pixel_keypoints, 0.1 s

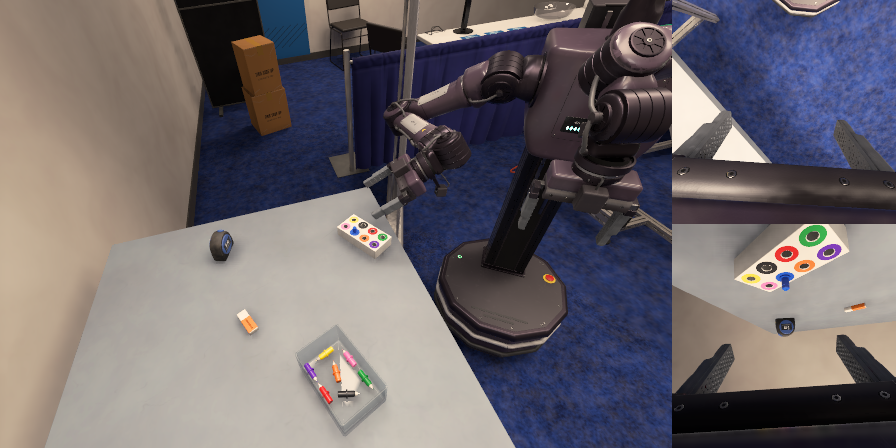R 92 -66 787, -80 47 36, 9 70 -71, 110. L 395 9 558, 8 71 70, 92 23 -33, 110. Camera 653, -7 -71 -70

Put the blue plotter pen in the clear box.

R578431519 L750438528
